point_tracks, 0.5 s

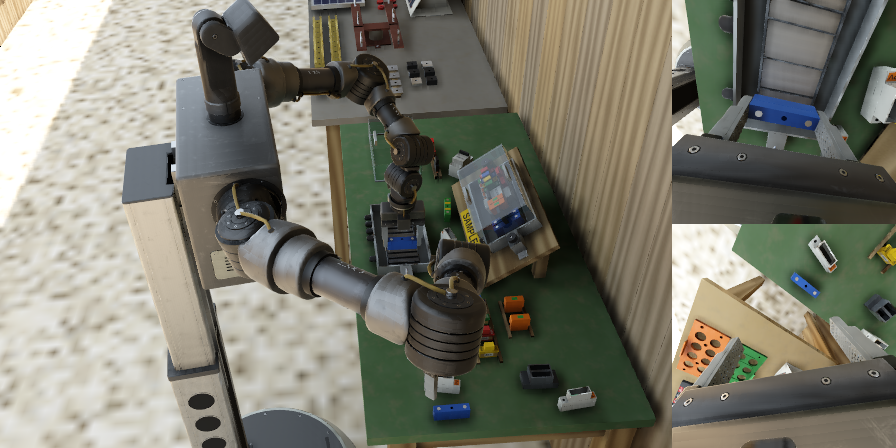R 215 283 1356, 5 76 65, 63 -53 57, 110. L 176 46 1890, 5 76 65, 100 -5 -1, 77. Base. Camera 1329, -5 -76 -65
0: (450.9, 329.0, 1.278)
1: (428.9, 393.4, 1.319)
2: (465.4, 349.4, 1.393)
10: (401.7, 205.2, 1.812)
11: (419.3, 239.3, 1.889)
12: (382.8, 241.0, 1.891)
base: (0.000, 0.000, 0.000)

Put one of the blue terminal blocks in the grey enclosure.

0: (450.2, 328.2, 1.279)
1: (428.3, 392.7, 1.319)
2: (464.8, 348.7, 1.393)
10: (401.5, 208.6, 1.819)
11: (417.5, 242.3, 1.896)
12: (384.8, 244.4, 1.896)
